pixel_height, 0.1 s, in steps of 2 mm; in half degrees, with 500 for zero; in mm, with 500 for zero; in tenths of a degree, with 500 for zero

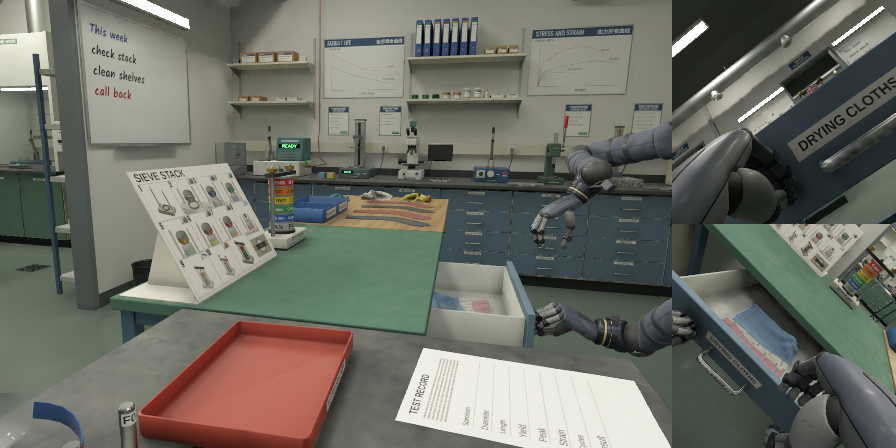R 604 272 1239, 0 100 0, -100 0 5, 41, tips 15 19 124, 21 74 125, 4 74 125, -12 75 121, -27 77 109. L 479 444 1053, -80 53 30, 50 85 -18, 0, tips 14 -40 124, 21 -49 124, 5 -47 123, -12 -50 121, -28 -53 109. Base. Camera 1150, 0 18 98, 100 -1 0

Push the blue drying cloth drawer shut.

R552243438500500500501t500500500m500500500r500500500l500500500 L518327352500500500500t500496499i500498501m500498501r500498500l500499500
